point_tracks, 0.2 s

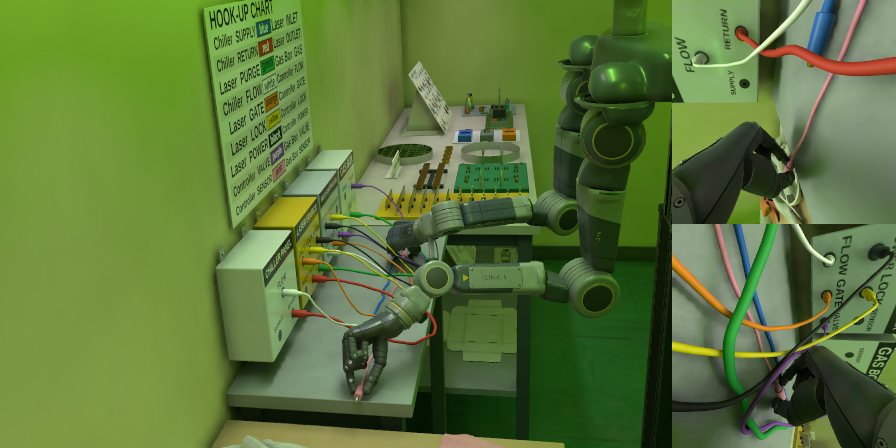R 175 79 1845, 16 41 90, -98 -6 20, 8, tips 14 30 124, 15 63 126, 6 43 74, -10 40 66, -21 39 60. L 42 290 1280, -14 91 -40, 98 6 -21, 2, tips 14 -34 125, 16 -57 126, 7 -45 63, -10 -43 56, -22 -42 51. Base. Camera 730, -8 -94 -34
0: (399.5, 235.2, 1.737)
1: (408.7, 254.2, 1.842)
2: (397.8, 253.5, 1.848)
3: (0.014, 0.030, 0.124)
4: (0.015, 0.063, 0.126)
5: (0.006, 0.043, 0.074)
6: (-0.010, 0.040, 0.066)
7: (-0.021, 0.039, 0.060)
10: (366.8, 321.0, 1.328)
11: (364.6, 386.2, 1.278)
12: (352.4, 384.9, 1.282)
13: (0.014, -0.034, 0.125)
14: (0.016, -0.057, 0.126)
15: (0.007, -0.045, 0.063)
16: (-0.010, -0.043, 0.056)
17: (-0.022, -0.042, 0.051)
base: (0.000, 0.000, 0.000)

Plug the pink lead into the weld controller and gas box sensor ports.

0: (400.1, 235.7, 1.744)
1: (409.2, 254.6, 1.848)
2: (398.2, 253.9, 1.854)
3: (0.015, 0.030, 0.124)
4: (0.016, 0.063, 0.126)
6: (-0.010, 0.040, 0.065)
10: (366.7, 320.9, 1.328)
11: (363.9, 386.1, 1.278)
12: (352.9, 384.9, 1.282)
13: (0.016, -0.047, 0.120)
14: (0.018, -0.044, 0.121)
16: (-0.010, -0.044, 0.055)
17: (-0.021, -0.042, 0.051)
